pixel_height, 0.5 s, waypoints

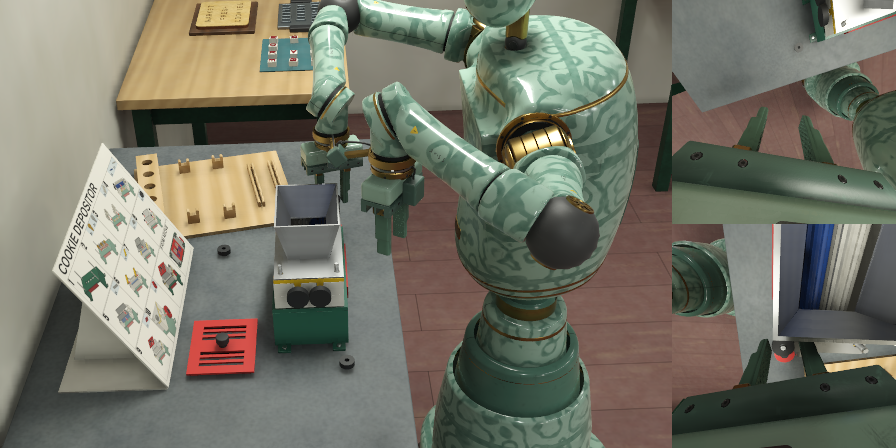R -30 959 1522, -1 100 0, -95 -1 -30, 36. L 66 798 1148, 1 100 0, 50 0 87, 42. Base. Camera 1125, -1 56 83, 100 2 0

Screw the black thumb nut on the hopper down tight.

R332197166501376499500 B500500500
